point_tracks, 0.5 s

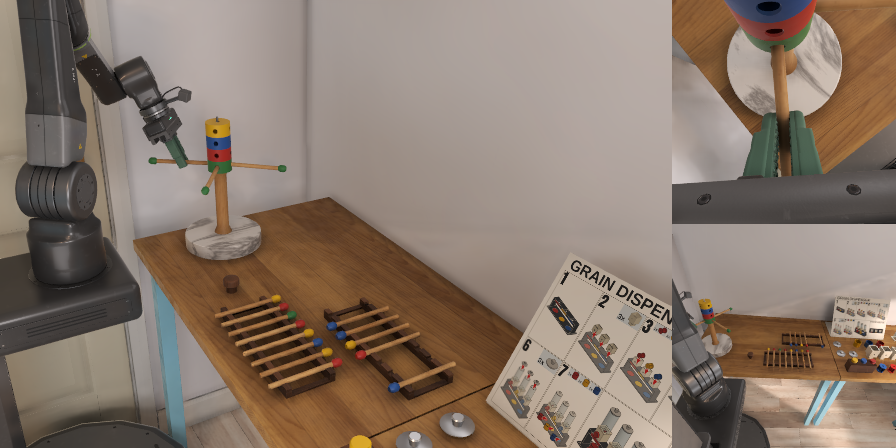R -371 -151 1618, 38 84 39, -5 44 -90, 9. Camera 800, 2 -90 -44
0: (157.6, 115.8, 1.572)
1: (183.1, 158.5, 1.631)
2: (180.0, 162.6, 1.605)

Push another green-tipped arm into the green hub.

0: (162.1, 116.1, 1.571)
1: (187.0, 159.3, 1.626)
2: (184.9, 162.3, 1.608)
